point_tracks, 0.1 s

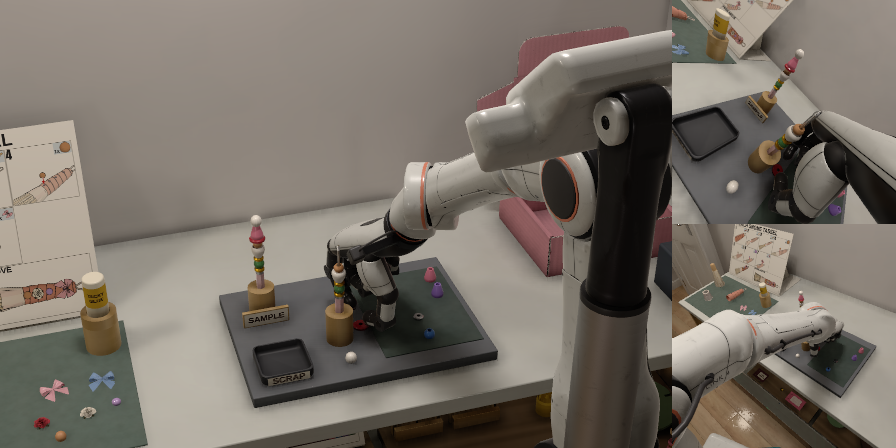R 38 137 1659, 3 86 51, -57 -41 71, 14, tips 24 41 155, 25 90 156, 9 62 105, -14 57 93, -30 56 84. Camera 1016, -3 -85 -52
0: (359.1, 246.6, 1.597)
1: (367.3, 320.5, 1.647)
2: (353.9, 309.9, 1.671)
3: (0.024, 0.041, 0.155)
4: (0.025, 0.090, 0.156)
5: (0.009, 0.062, 0.105)
6: (-0.014, 0.057, 0.093)
7: (-0.030, 0.056, 0.084)

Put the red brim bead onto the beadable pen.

0: (359.5, 252.8, 1.603)
1: (367.3, 326.0, 1.653)
2: (354.7, 316.0, 1.676)
3: (0.024, 0.041, 0.154)
4: (0.024, 0.089, 0.156)
